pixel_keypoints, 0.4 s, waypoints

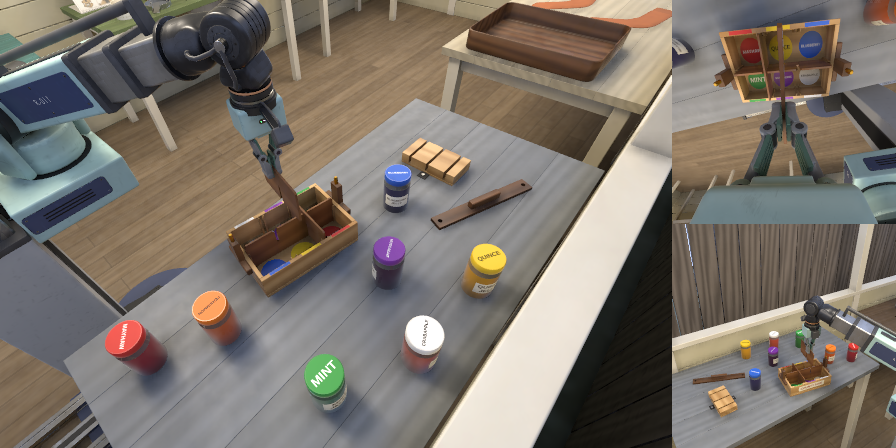R -114 -100 636, 6 64 76, -83 46 -32, 3. Base. Camera 621, -6 -65 -76

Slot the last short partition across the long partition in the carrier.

R402338487423424488415431490 B500500500
